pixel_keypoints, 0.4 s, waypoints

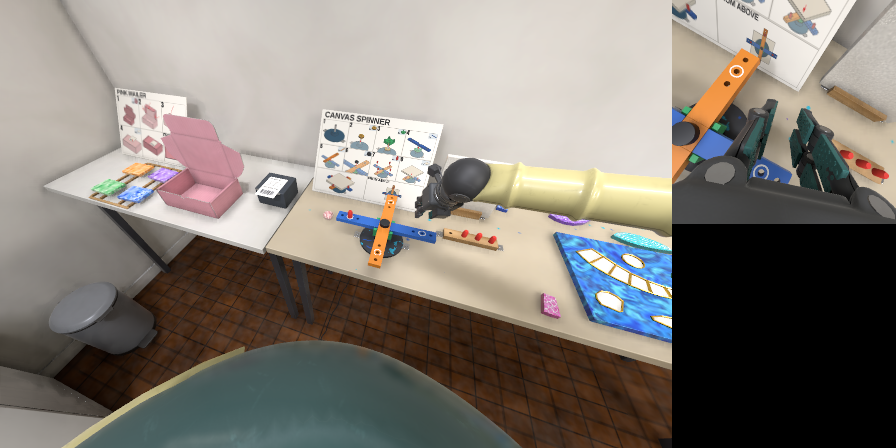R 267 -44 682, 4 18 98, 100 6 -5, 29. Base. Camera 576, 0 -69 -72

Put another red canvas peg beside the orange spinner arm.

R658476516627491515644494509 B500500500
